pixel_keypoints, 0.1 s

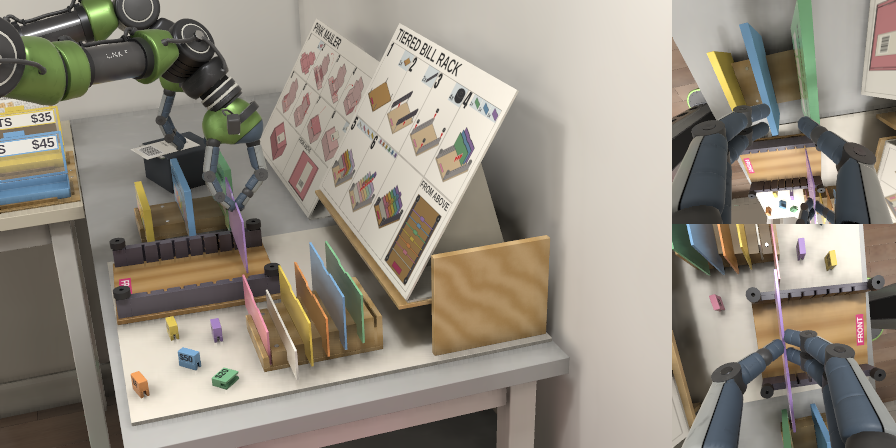R -153 -35 1450, 2 100 8, -98 4 -21, 0, tips 0 -7 145, 12 7 146, -12 7 146. L -243 -147 1643, 5 91 40, 100 -5 -2, 31, tips 0 24 145, 12 -23 146, -12 -24 147. Base. Camera 691, -5 -91 -41

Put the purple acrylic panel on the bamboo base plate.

R397349500407467501391468500t500518490i500484492m500483492 L350269500374370500341372500t500501500i500501500m500499500 B500500500
